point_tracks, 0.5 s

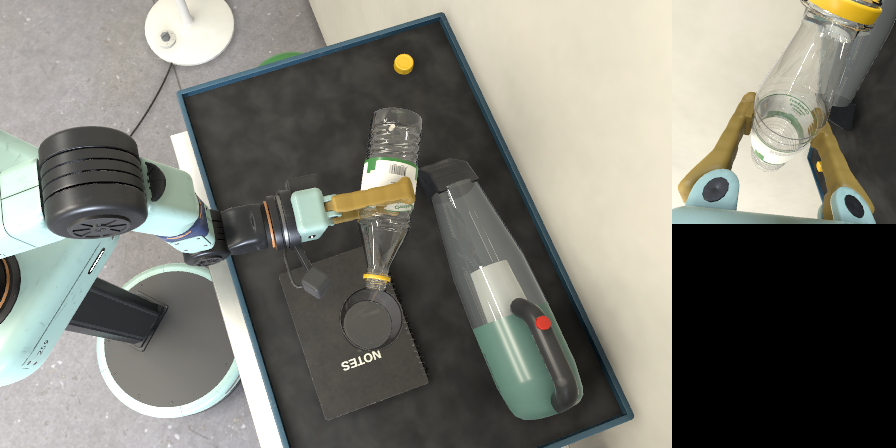R 67 -30 656, 96 -20 16, -13 16 98, 59. Camera 1750, 1 -28 -96
0: (293.2, 218.2, 0.636)
1: (399.6, 190.4, 0.617)
2: (384.2, 204.3, 0.694)

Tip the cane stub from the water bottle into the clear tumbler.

0: (298.4, 231.3, 0.629)
1: (407.7, 219.4, 0.606)
2: (393.4, 207.9, 0.673)
